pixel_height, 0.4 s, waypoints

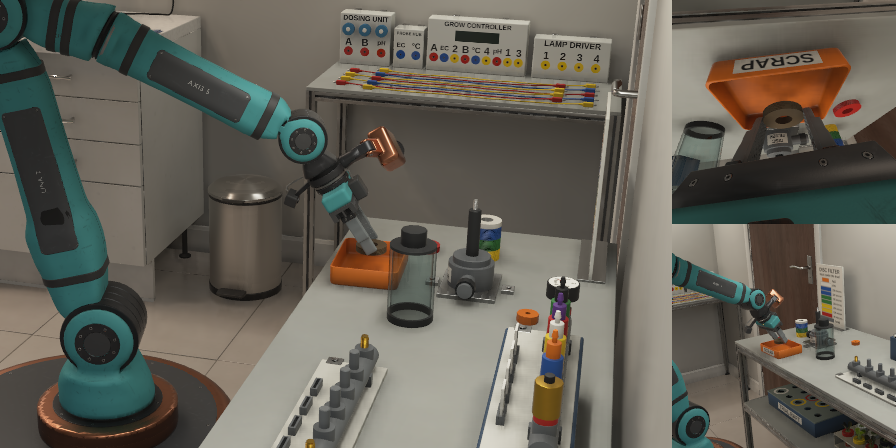R 77 706 1861, 54 84 -3, 6 0 100, 52. Camera 767, 1 34 94, 100 -2 0

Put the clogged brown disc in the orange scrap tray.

R368253036500500500490
